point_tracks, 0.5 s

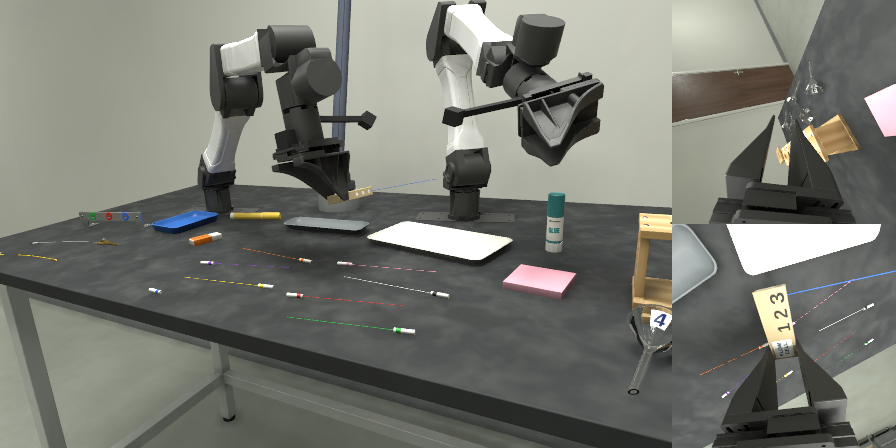R 3 -49 804, 20 98 9, 67 -7 -74, 29. L 264 -90 596, 12 62 -77, 25 74 63, 24. Camera 280, -7 -96 -27
0: (322.4, 121.5, 0.793)
1: (327.3, 195.1, 0.822)
2: (347.1, 191.9, 0.785)
10: (510.9, 107.3, 0.689)
11: (549.6, 164.4, 0.610)
12: (550.5, 134.7, 0.582)

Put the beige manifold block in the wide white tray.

0: (369.3, 139.6, 0.838)
1: (369.2, 207.3, 0.875)
2: (384.7, 208.2, 0.845)
10: (515.9, 106.5, 0.689)
11: (556.7, 163.6, 0.610)
12: (558.5, 133.9, 0.582)
